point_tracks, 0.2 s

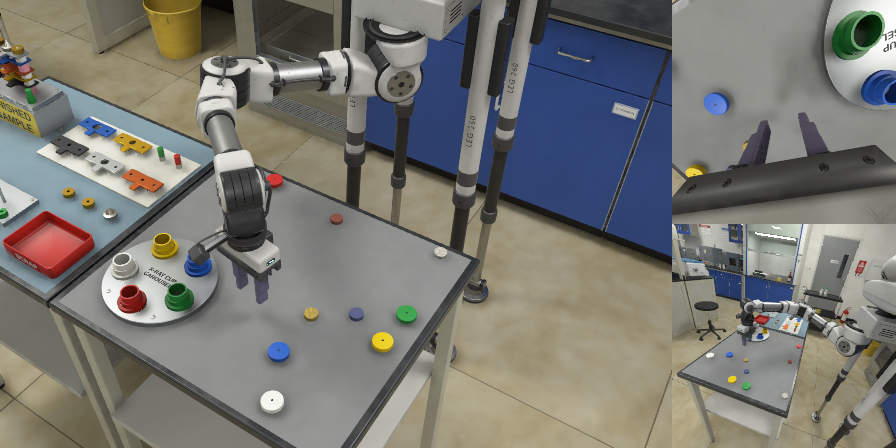R -147 112 1209, -1 73 68, -74 -46 49, 40. Base. Camera 972, 0 -73 -69
0: (245.4, 238.0, 1.127)
1: (262.7, 296.3, 1.194)
2: (239.4, 278.8, 1.223)
base: (0.000, 0.000, 0.000)

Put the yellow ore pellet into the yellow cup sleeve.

0: (278.1, 243.3, 1.125)
1: (293.9, 301.3, 1.192)
2: (269.9, 283.6, 1.222)
